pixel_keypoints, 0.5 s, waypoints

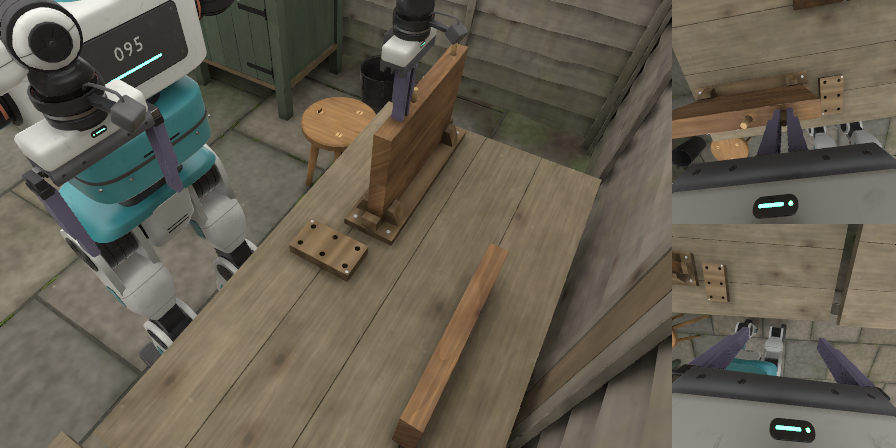R -273 -16 615, 0 62 78, -60 63 -50, 128. L 130 -226 917, 0 63 78, -53 66 -53, 11. Base. Camera 1596, 0 -62 -78

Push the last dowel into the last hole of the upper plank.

R264379500341433500252533500 L569250500557342494568321507 B500500500
